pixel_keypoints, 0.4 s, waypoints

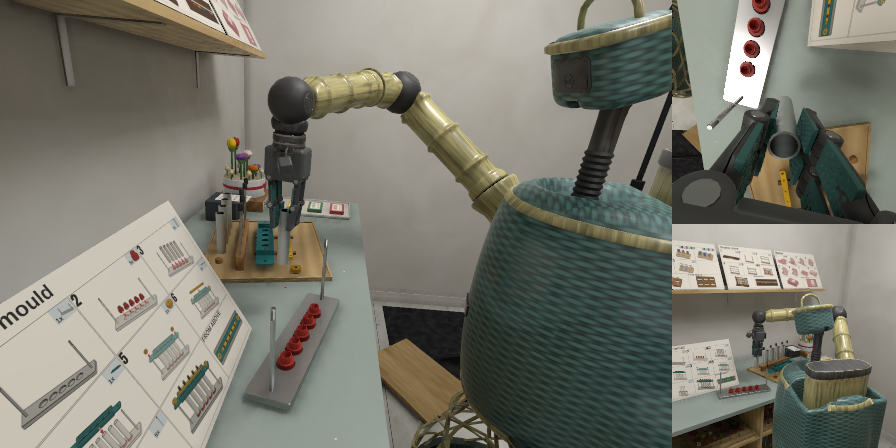R -106 -13 750, -10 93 35, -96 -18 20, 22. Base. Camera 474, 8 -93 -35

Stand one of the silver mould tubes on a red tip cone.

R484439468487527469472523467 B500500500
